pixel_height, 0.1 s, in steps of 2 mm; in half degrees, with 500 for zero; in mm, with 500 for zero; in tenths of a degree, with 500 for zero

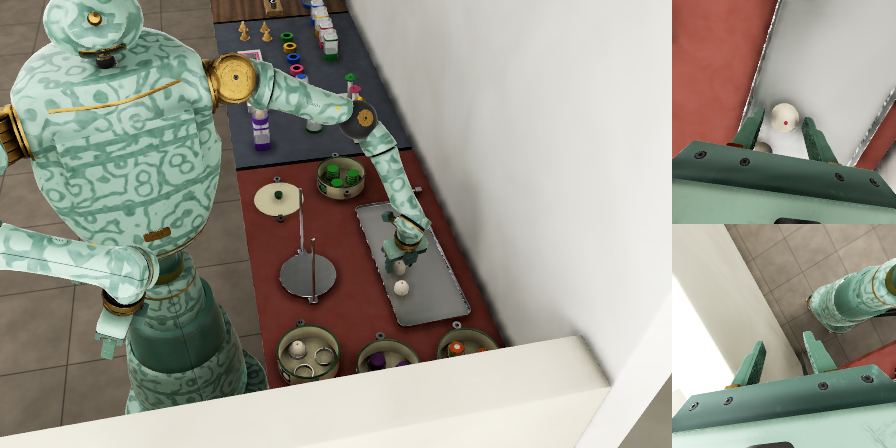R -389 975 667, -34 94 3, 8 0 100, 53. L 194 1322 1151, -6 98 19, 93 -1 37, 53. Base. Camera 2134, 1 71 70, 100 -2 0

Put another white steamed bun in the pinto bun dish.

R113337580 L398264406500500500500
